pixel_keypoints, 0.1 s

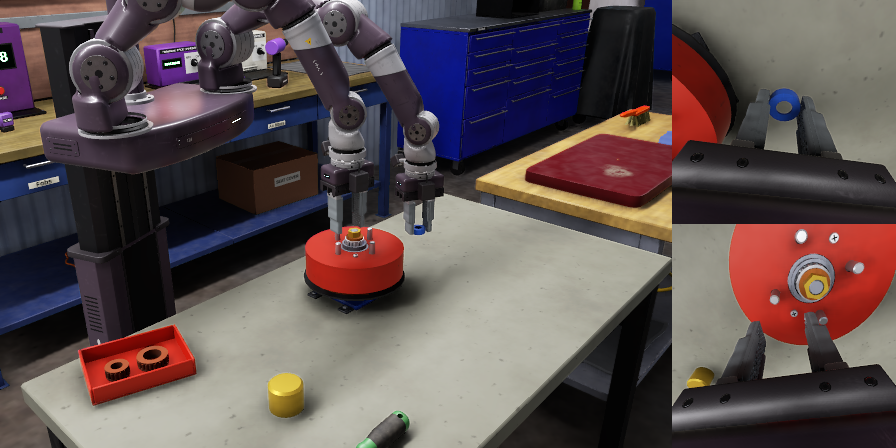R 22 -2 1244, 0 92 40, 81 -24 54, 44. L 184 5 1410, 2 92 39, 95 -14 27, 32. Base. Camera 668, -1 -92 -40

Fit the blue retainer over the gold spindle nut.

R503430465489525465516513466 L570407473572485471564486477 B500500500
